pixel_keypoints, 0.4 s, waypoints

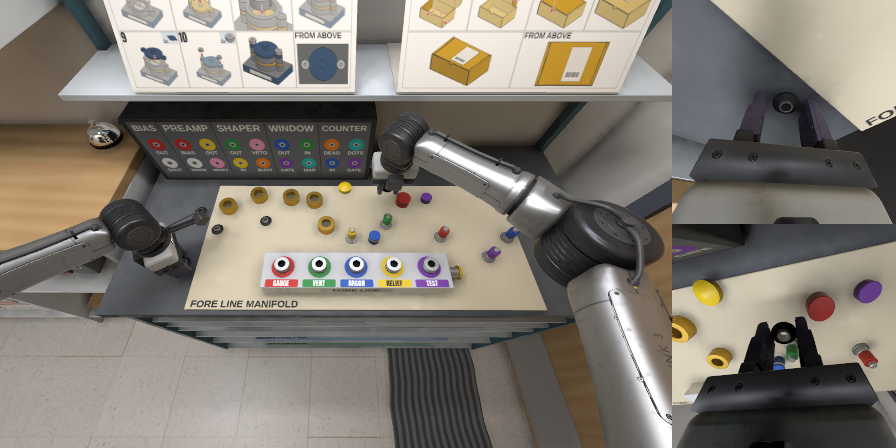R 130 -96 665, 0 39 92, 100 0 0, 29. L -375 92 632, 0 52 85, 50 74 -45, 43. Base. Head 0 59. Camera 604, 0 -52 -85

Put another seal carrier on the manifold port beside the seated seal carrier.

R587436378567480399576480399 L313520500344562515342550486 B500500500 E500500
